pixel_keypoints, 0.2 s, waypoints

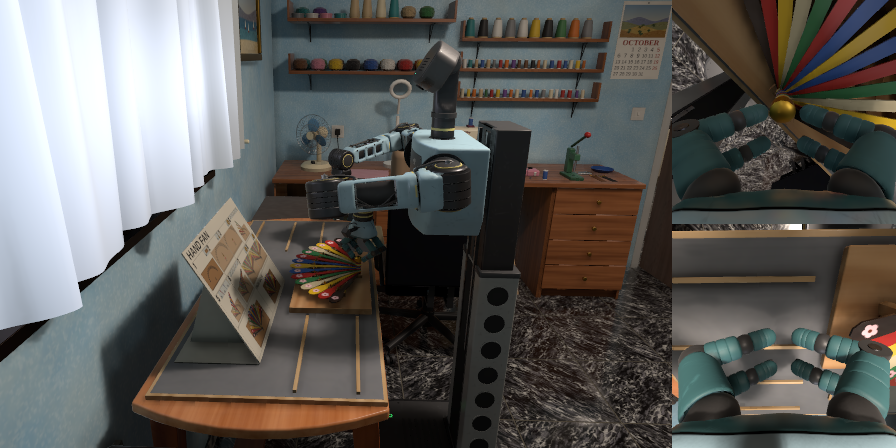R 16 -10 1722, -1 95 32, -3 32 -95, 13, tips 19 -15 109, 19 14 109, -19 15 109, -19 -15 109. L 78 111 1477, 0 95 32, -76 -21 61, 27, tips 19 21 109, 19 -22 109, -19 -21 109, -19 21 109. Base. Camera 662, 1 -95 -32

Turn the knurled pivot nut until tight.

R504445500504491503503498497t500500500i500500500m500500500r500501500 L522496503514552493529552512t500500500i500500500m500500500r500500500 B500500500
